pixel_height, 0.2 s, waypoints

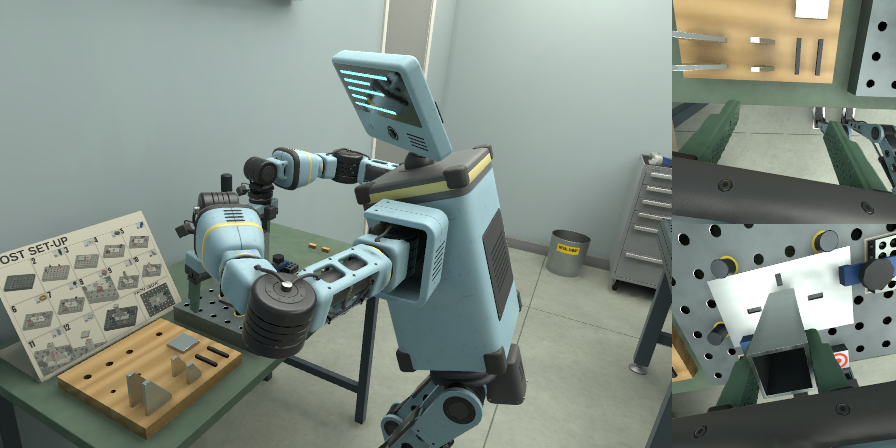R -185 538 1248, 0 100 0, 48 0 88, 40. L -229 514 875, -10 99 9, 63 0 78, 79. Base. Camera 719, 2 35 94, 100 -6 0

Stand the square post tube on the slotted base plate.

R260243175500500500490 L212297206501500500500 B501500500
